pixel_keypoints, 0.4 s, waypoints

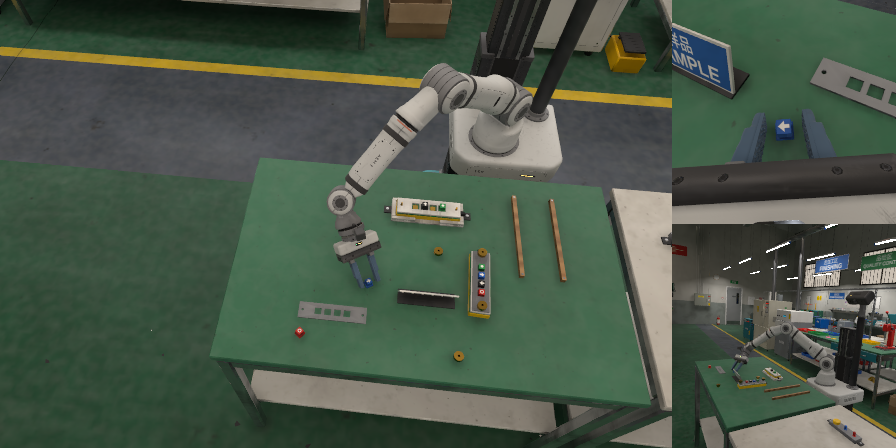R 86 147 1318, 32 93 18, -90 36 -24, 36. Base. Camera 1206, 0 -55 -83

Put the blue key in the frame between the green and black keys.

R517519500537579498526586502 B500500500
